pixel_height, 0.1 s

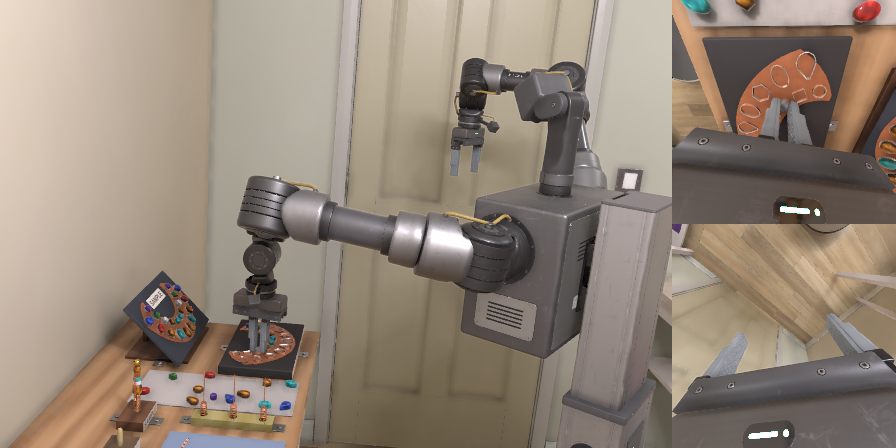R 388 285 1952, 0 100 0, -62 0 -78, 110. L -129 633 1428, 0 100 0, -96 0 28, 12. Base. Camera 670, 2 23 97, 100 -7 0

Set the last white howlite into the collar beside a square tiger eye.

R463169384 L257345035500500500488 B500500500
